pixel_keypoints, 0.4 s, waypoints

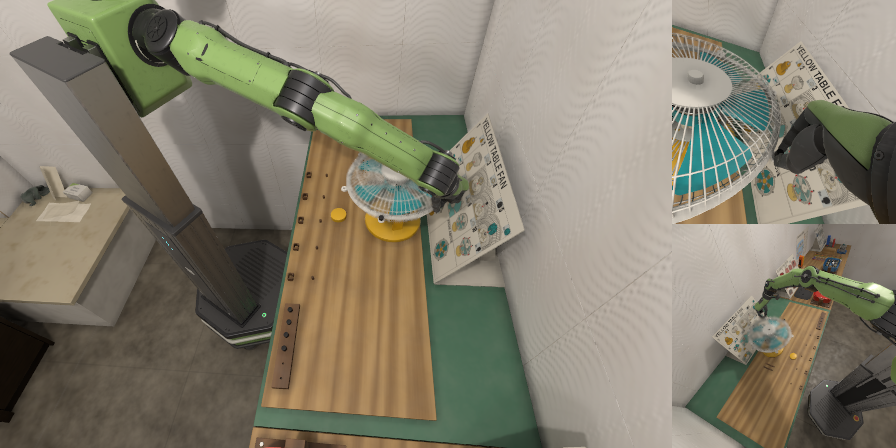R 263 -47 871, 2 61 80, 72 -56 41, 0, tips 15 36 125, 16 57 125, 6 45 63, -10 43 55. Base. Camera 887, -7 -61 -79

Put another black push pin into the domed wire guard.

R613421501599475500603469500t504529488i505473486m500500500r500500500 B500500500
